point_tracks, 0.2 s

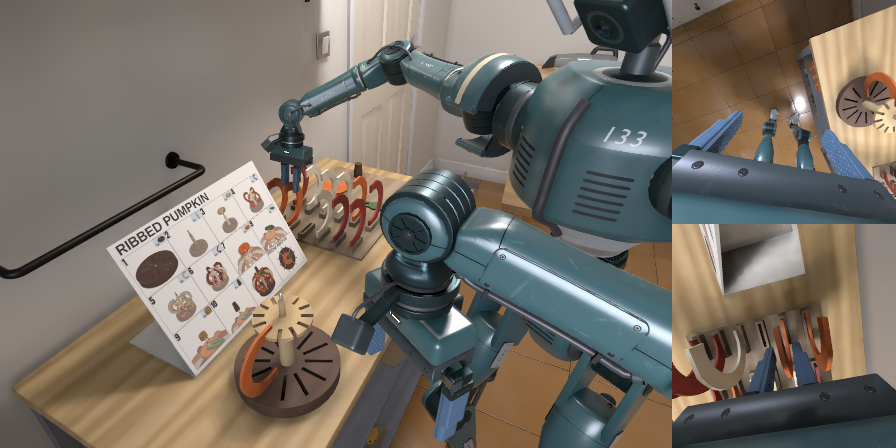R -128 -105 1228, -6 90 43, -88 -25 41, 24. L 76 167 463, 1 84 54, -49 -47 73, 110. Base. Camera 719, -1 -84 -54
0: (290.5, 144.3, 1.177)
1: (296.3, 187.6, 1.219)
2: (283.4, 184.3, 1.237)
10: (416.6, 295.8, 0.398)
11: (372.3, 339.5, 0.511)
12: (447.6, 430.1, 0.415)
base: (0.000, 0.000, 0.000)

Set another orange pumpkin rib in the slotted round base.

0: (290.5, 144.2, 1.177)
1: (292.7, 186.6, 1.224)
2: (286.8, 185.1, 1.232)
10: (416.5, 295.9, 0.398)
11: (372.2, 339.5, 0.511)
12: (447.5, 430.2, 0.415)
